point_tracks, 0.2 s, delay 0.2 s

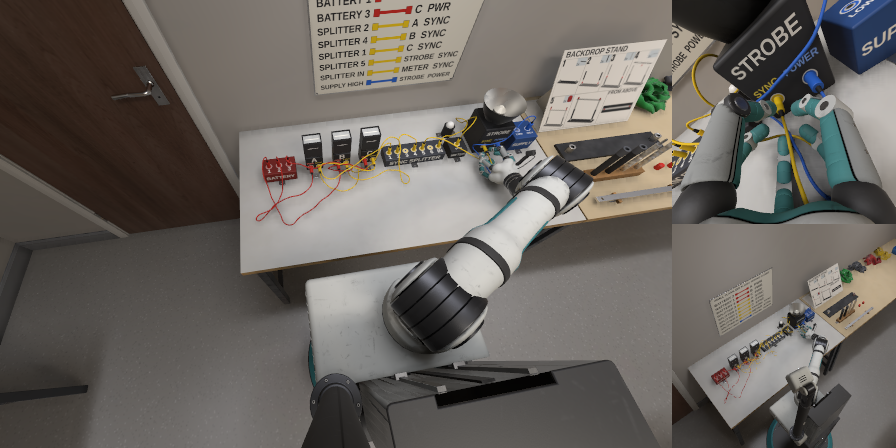R 600 -264 1086, -14 -70 70, 5 70 71, 40, tips 0 -28 146, 26 -9 147, 17 22 145, -16 23 147, -26 -9 146. Base. Camera 1659, 0 -45 -90
0: (505.6, 173.3, 1.002)
1: (490.9, 148.9, 1.065)
2: (485.6, 162.2, 1.108)
3: (0.000, -0.028, 0.146)
4: (0.026, -0.009, 0.147)
5: (0.017, 0.022, 0.145)
6: (-0.016, 0.023, 0.147)
7: (-0.026, -0.009, 0.146)
base: (0.000, 0.000, 0.000)

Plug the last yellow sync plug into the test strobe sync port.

0: (509.8, 172.1, 0.981)
1: (494.8, 146.8, 1.043)
2: (488.9, 161.2, 1.088)
5: (0.018, 0.027, 0.147)
6: (-0.016, 0.022, 0.146)
